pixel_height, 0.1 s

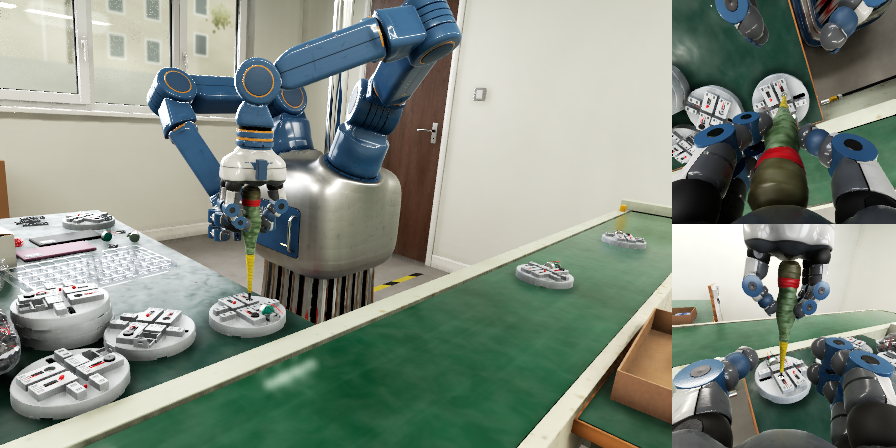R -159 226 851, 33 0 -95, -95 0 -33, 48, tips 0 -36 116, 15 34 118, -15 34 118. L -127 184 758, 0 100 0, 89 0 46, 19, tips 0 23 115, 16 -19 116, -16 -17 115. Camera 360, 2 24 97, 100 -8 0

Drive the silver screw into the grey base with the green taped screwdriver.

R242225134500500500501t500500500i500500500m500500500 L252218172501500500485t501488494i487513491m513508494
